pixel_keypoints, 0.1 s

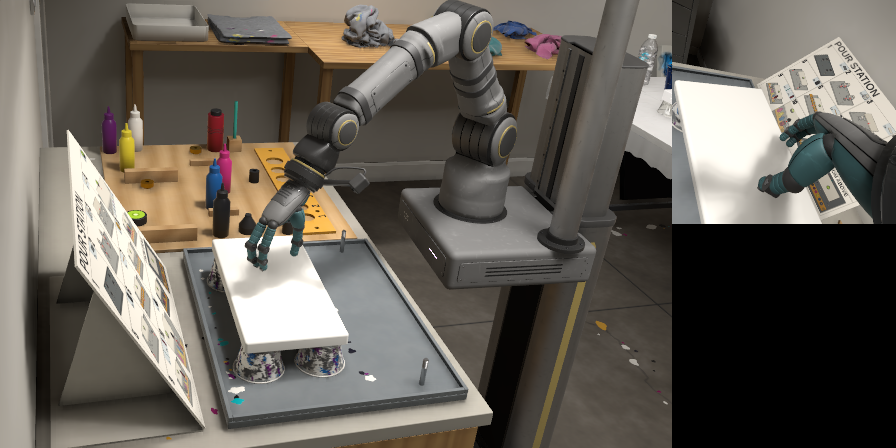R -89 49 1242, -10 89 45, -70 26 -67, 55, tips 12 5 104, 18 73 105, 3 73 105. Base. Camera 741, 10 -89 -45

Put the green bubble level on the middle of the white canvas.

R443439505456533505418555504t500501500i500500500m500500500 B500500500
